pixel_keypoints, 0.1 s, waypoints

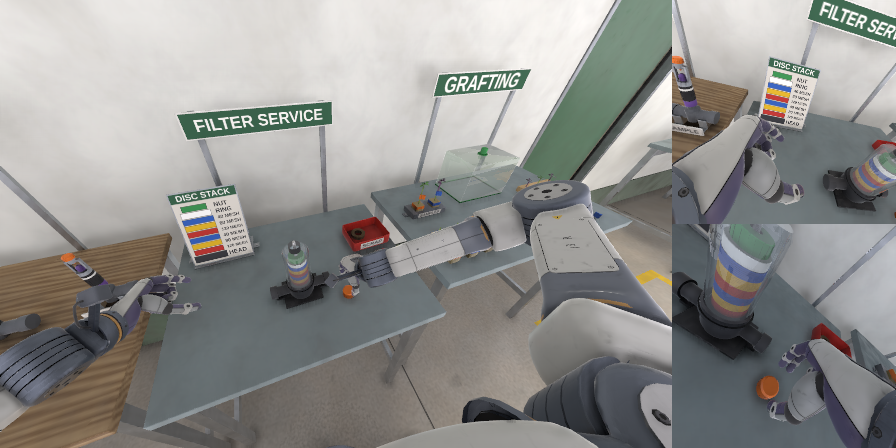R 43 182 692, 0 76 65, -34 -62 71, 52, tips 15 13 124, 24 80 126, 6 80 125, -10 40 66, -22 39 59. L -338 158 516, 59 17 79, 63 51 -58, 49, tips 15 -3 124, 15 -90 126, 6 -43 74, -10 -40 66, -21 -39 60. Base. Camera 649, 0 -76 -65

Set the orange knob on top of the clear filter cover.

R513562544517614536507583542t500499500i500501500m500501500r500500499l501500500 L283607501357614504350587497t500501500i500499500m500501499r500500500l500500500 B500500500
